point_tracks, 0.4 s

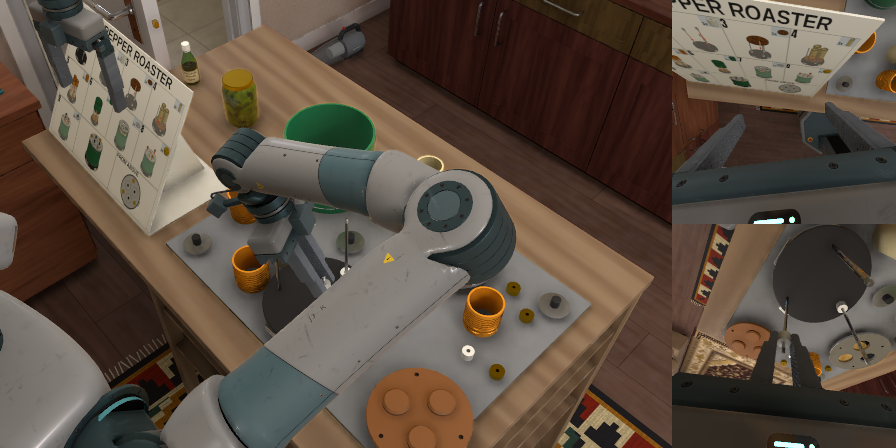R -22 94 1073, 40 70 60, 31 -71 63, 20. L -446 -243 1232, 1 66 75, 84 40 -36, 128. Base. Camera 1056, -1 -66 -75
0: (287.9, 229.9, 1.001)
1: (316.9, 291.7, 1.060)
2: (324.9, 272.4, 1.085)
10: (71.2, 32.8, 1.142)
11: (120.5, 103.7, 1.205)
12: (62.7, 77.3, 1.259)
base: (0.000, 0.000, 0.000)

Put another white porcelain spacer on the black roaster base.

0: (291.6, 261.9, 1.058)
1: (318.7, 318.1, 1.119)
2: (325.6, 300.8, 1.142)
10: (71.1, 32.9, 1.142)
11: (120.4, 103.8, 1.205)
12: (62.6, 77.4, 1.259)
